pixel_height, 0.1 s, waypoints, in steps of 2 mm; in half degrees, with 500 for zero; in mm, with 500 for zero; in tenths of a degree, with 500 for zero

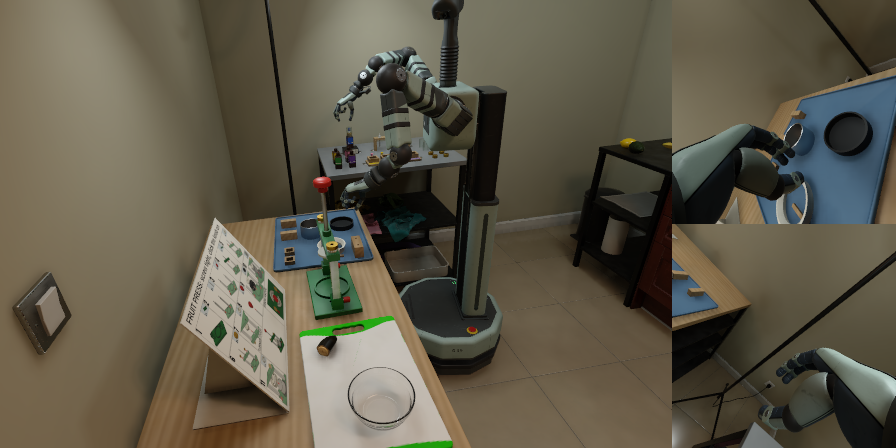R 12 375 1821, -6 99 -9, -99 -7 -11, 40, tips 12 13 104, 20 66 105, 6 66 105, -8 34 55. L 16 561 1244, -22 98 4, 93 22 -30, 19, tips 13 -25 104, 20 -56 105, 5 -56 105, -9 -34 55. Base. Camera 1529, -3 45 89, 100 7 0

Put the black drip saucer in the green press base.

R343118576500500500499t500500500i500500500m500502500r500500499 L351212455500522491505t500504501i500498500m500499500r500500500 B500500500
